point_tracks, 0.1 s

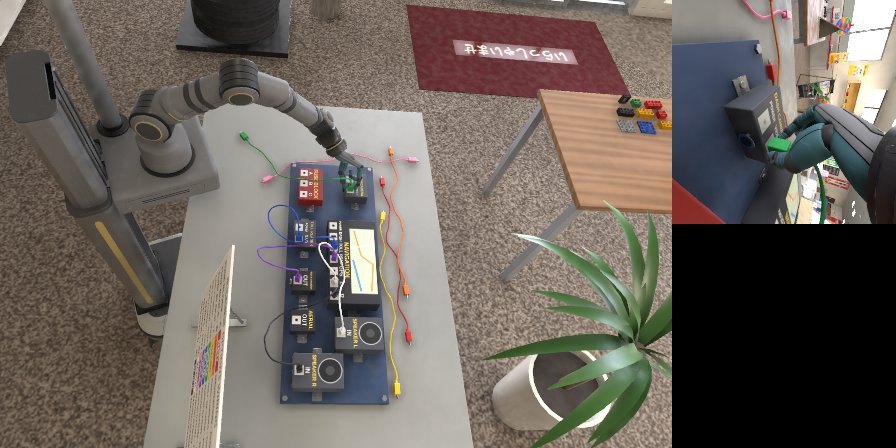R 44 -116 1387, -8 93 35, 99 3 13, 10, tips 12 24 104, 12 56 105, 6 37 53. Base. Camera 1184, 11 -51 -85
0: (352.8, 146.2, 1.346)
1: (344.4, 184.9, 1.385)
2: (354.0, 185.3, 1.389)
3: (0.012, 0.024, 0.104)
4: (0.012, 0.056, 0.105)
5: (0.006, 0.037, 0.053)
base: (0.000, 0.000, 0.000)

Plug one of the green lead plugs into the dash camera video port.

0: (352.8, 146.1, 1.345)
1: (343.8, 184.8, 1.385)
2: (354.6, 185.3, 1.389)
3: (0.012, 0.022, 0.105)
4: (0.012, 0.058, 0.105)
5: (0.005, 0.037, 0.058)
